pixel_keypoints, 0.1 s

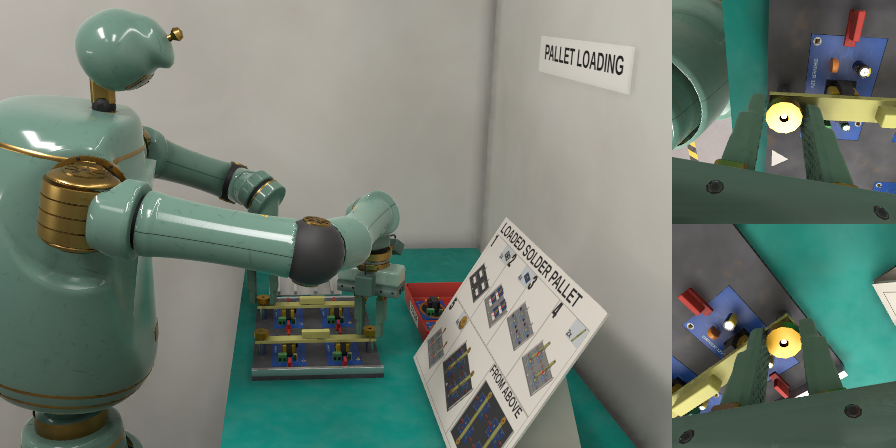R 61 187 1357, -1 96 28, 94 11 -33, 25. L -144 144 1495, -1 96 28, 99 4 -9, 29. Base. Camera 611, 1 -96 -28

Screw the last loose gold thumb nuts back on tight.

R534560500516653496550655504 L426521501441605506412608495 B500500500
